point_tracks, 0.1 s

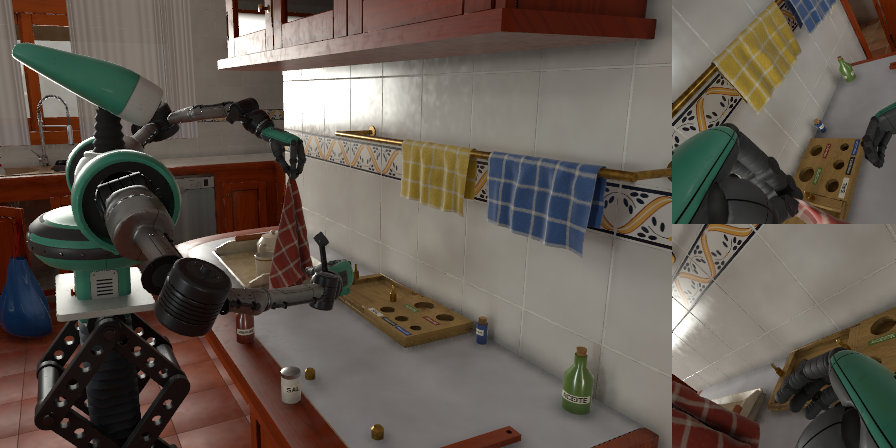R -35 106 1342, -51 -1 86, 86 -11 50, 46, tips 15 16 124, 21 77 125, 4 78 125, -13 78 122, -27 80 109. L -115 -128 1452, 20 98 9, -91 15 39, 0, tips 15 -47 123, 22 -52 126, 5 -48 125, -12 -47 122, -28 -49 109. Base. Camera 591, -1 -97 -23
0: (346.7, 271.5, 1.239)
1: (308.1, 269.1, 1.325)
2: (332.2, 265.0, 1.359)
3: (0.015, 0.016, 0.124)
4: (0.021, 0.077, 0.125)
5: (0.004, 0.078, 0.125)
6: (-0.013, 0.078, 0.122)
7: (-0.027, 0.080, 0.109)
10: (280.9, 127.6, 1.441)
11: (287.3, 174.1, 1.456)
12: (294.1, 172.7, 1.448)
13: (0.015, -0.047, 0.123)
14: (0.022, -0.052, 0.126)
15: (0.005, -0.048, 0.125)
16: (-0.012, -0.047, 0.122)
17: (-0.028, -0.049, 0.109)
base: (0.000, 0.000, 0.000)

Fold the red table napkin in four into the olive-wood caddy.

0: (346.7, 271.5, 1.239)
1: (308.2, 269.2, 1.325)
2: (332.2, 265.1, 1.359)
3: (0.015, 0.017, 0.124)
5: (0.004, 0.077, 0.125)
10: (280.4, 127.5, 1.433)
11: (286.8, 174.2, 1.456)
12: (293.6, 173.0, 1.447)
13: (0.020, -0.080, 0.102)
14: (0.019, -0.027, 0.114)
15: (0.005, -0.038, 0.119)
16: (-0.012, -0.048, 0.122)
17: (-0.028, -0.050, 0.109)
